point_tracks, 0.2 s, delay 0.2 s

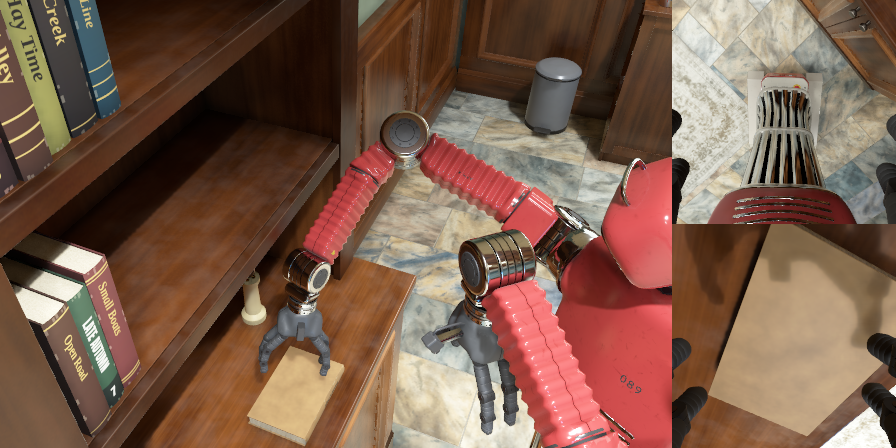R -89 297 1373, -13 87 47, 99 8 13, 113, tips 18 -67 147, 18 61 147, -18 62 147, -18 -63 146. L 198 228 941, 0 77 64, -37 -60 71, 126, tips 18 74 147, 18 -74 147, -18 -74 147, -18 74 147. Camera 2043, 0 -76 -65
0: (299.2, 317.0, 1.316)
1: (261.9, 360.4, 1.364)
2: (323.9, 363.6, 1.382)
3: (0.018, -0.067, 0.147)
4: (0.018, 0.061, 0.147)
5: (-0.018, 0.062, 0.147)
6: (-0.018, -0.063, 0.146)
10: (481.8, 324.3, 0.864)
11: (445.4, 342.5, 0.993)
12: (497.4, 419.4, 0.889)
13: (0.018, 0.074, 0.147)
14: (0.018, -0.074, 0.147)
15: (-0.018, -0.074, 0.147)
16: (-0.018, 0.074, 0.147)

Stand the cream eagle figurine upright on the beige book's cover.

0: (304.1, 302.1, 1.340)
1: (271.8, 350.9, 1.369)
2: (318.5, 346.3, 1.413)
3: (0.018, -0.053, 0.147)
4: (0.018, 0.050, 0.147)
5: (-0.018, 0.051, 0.147)
6: (-0.018, -0.051, 0.146)
10: (482.1, 323.9, 0.864)
11: (445.7, 342.1, 0.993)
12: (497.6, 419.0, 0.889)
